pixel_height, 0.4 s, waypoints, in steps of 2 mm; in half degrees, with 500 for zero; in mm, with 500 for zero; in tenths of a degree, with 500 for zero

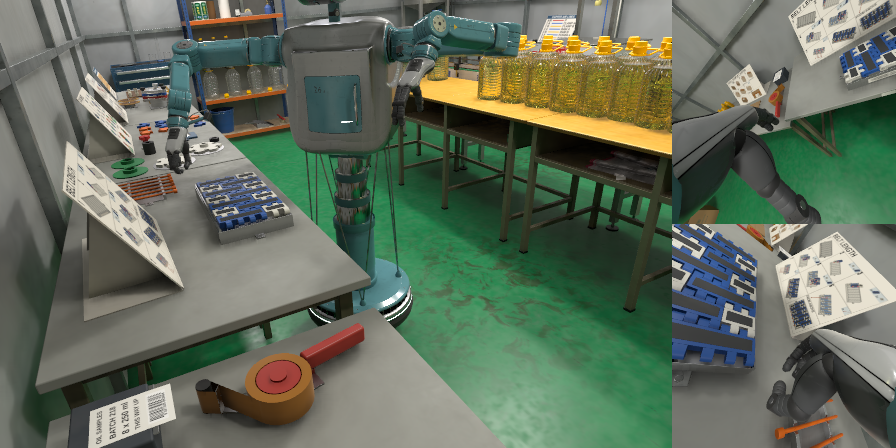R -512 434 1352, 1 100 5, -18 6 -98, 9, tips 17 29 106, 18 63 108, 7 43 74. L 164 265 1142, 0 100 0, 51 0 86, 96, tips 15 26 116, 21 -120 116, 4 -119 117. Base. Camera 1365, -3 43 90, 100 8 0

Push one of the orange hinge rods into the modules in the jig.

R167173465507467500495t500502499i500498499m499500499 L408116550500500500500t500500500i500500500m500500500
